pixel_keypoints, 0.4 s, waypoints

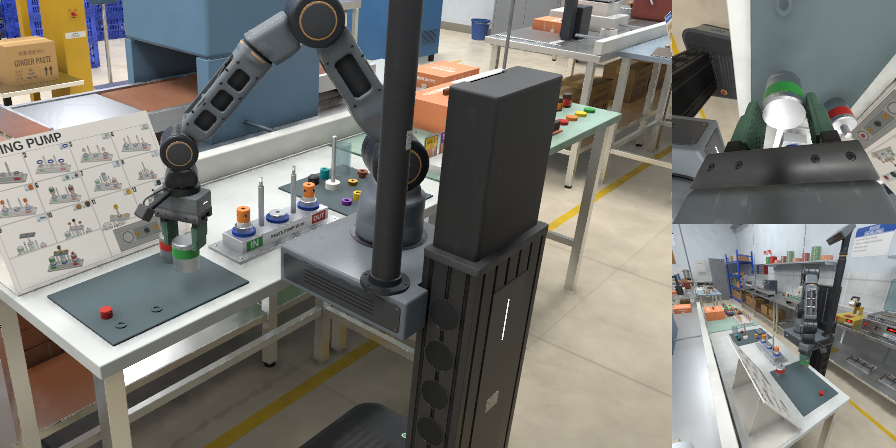R -294 29 1362, -4 90 43, -94 -18 29, 51. Base. Camera 730, 4 -90 -43

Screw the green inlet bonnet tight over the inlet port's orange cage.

R365354516383441525353441506 B500500500
